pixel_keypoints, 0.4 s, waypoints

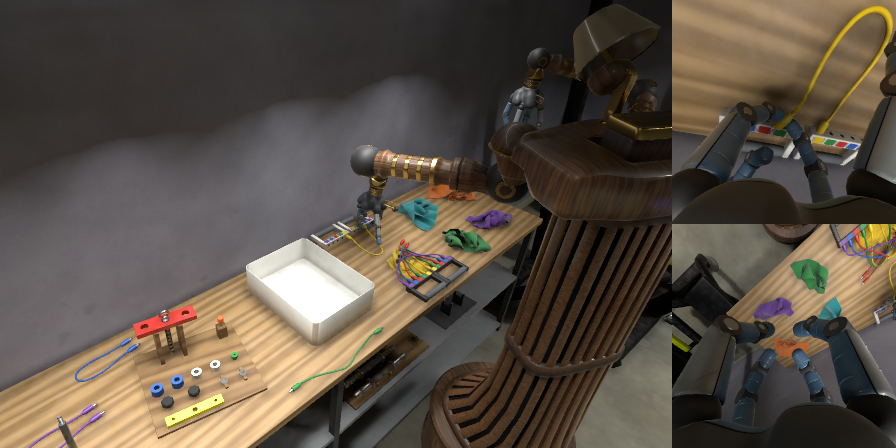R 747 -381 1852, -6 84 54, -78 -37 50, 44, tips 0 -32 178, 31 0 179, 0 31 178, -32 0 179. L 137 9 2075, -19 82 55, 30 58 -76, 163, tips 0 148 155, 13 0 176, 0 -34 132, -16 0 177. Base. Camera 1170, 5 -84 -54

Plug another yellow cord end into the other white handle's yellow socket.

R688317500689364498672356502t500500500i500500500m500500500r500500500 L531472490541521492515490488t500500500i484500490m500501500r515499491 B499501500
